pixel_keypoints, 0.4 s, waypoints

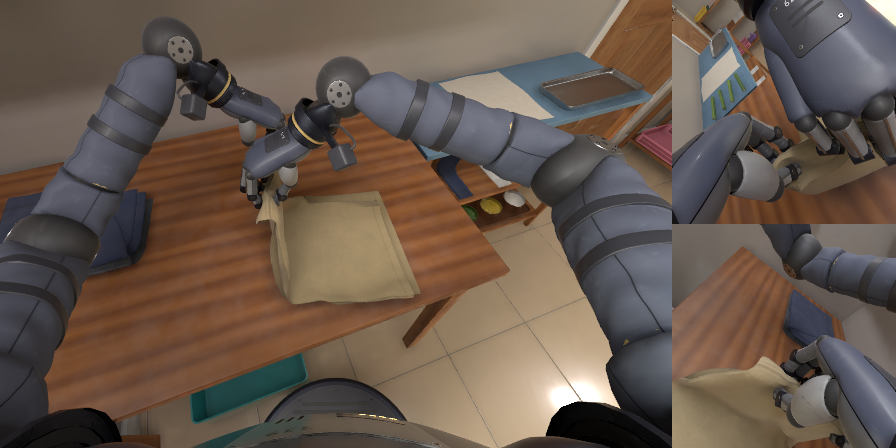R -108 -40 513, -9 58 81, -98 9 -18, 4, tips 16 45 121, 22 64 125, 4 64 125, -12 59 122, -28 60 110. L -133 -132 575, -8 58 81, -96 17 -21, 1, tips 24 -42 122, 28 -61 126, 3 -56 125, -13 -51 122, -27 -53 109. Base. Camera 577, 0 -57 -82

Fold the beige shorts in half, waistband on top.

R458372504462456501451457502t503523487i498480492m500490496r500498499l500500500 L447304502445391501453390499t497471484i492523490m501508495r500500500l500500500
